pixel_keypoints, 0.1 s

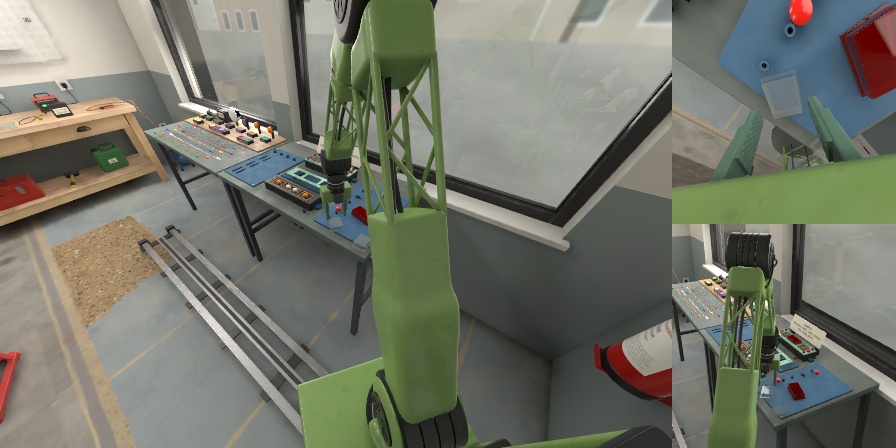R -1 -33 911, 0 74 67, 95 -20 22, 60. Base. Head -16 42. Camera 1474, 0 -74 -67

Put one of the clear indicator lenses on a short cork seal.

R499452507489491507508486506 B500500500
